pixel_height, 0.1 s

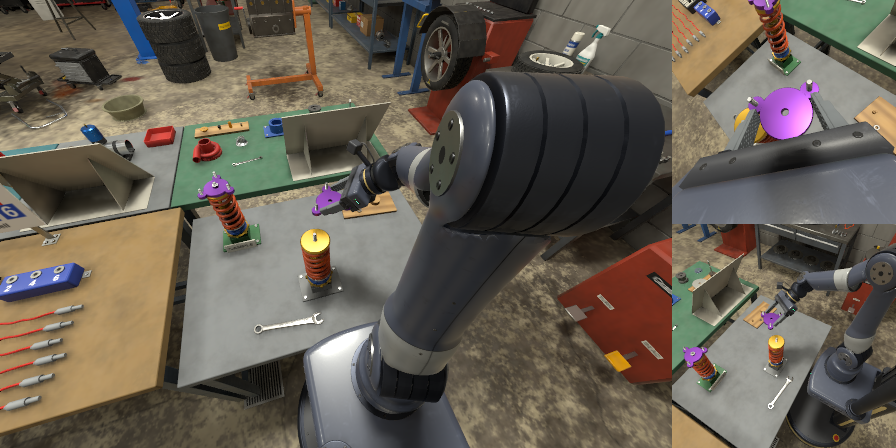R -13 463 448, -71 67 22, 29 -1 96, 75. Base. Head -16 52. Camera 802, 0 78 62, 100 0 0

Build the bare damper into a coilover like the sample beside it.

R320213332499497500490 B500500500
